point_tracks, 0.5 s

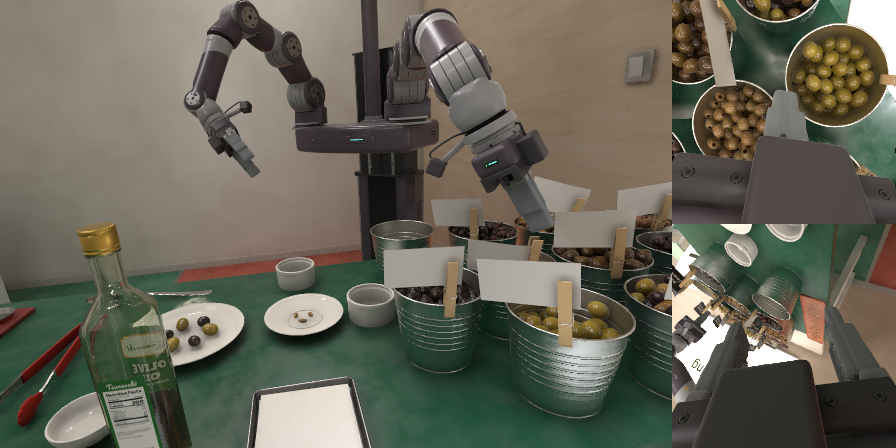R -214 -150 915, 64 73 -22, -3 31 95, 72. L 278 -5 501, 52 85 9, -58 43 -69, 0. Camera 376, -7 -95 -29
0: (221.6, 130.2, 0.942)
1: (245.5, 153.8, 0.871)
2: (252.6, 171.1, 0.959)
10: (496.2, 143.1, 0.491)
11: (536.9, 222.5, 0.494)
12: (539.8, 216.3, 0.508)

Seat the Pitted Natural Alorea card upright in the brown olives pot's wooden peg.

0: (221.6, 130.3, 0.942)
1: (245.5, 153.7, 0.872)
2: (252.6, 171.1, 0.959)
10: (498.1, 148.1, 0.492)
11: (538.9, 227.2, 0.496)
12: (541.8, 220.8, 0.510)
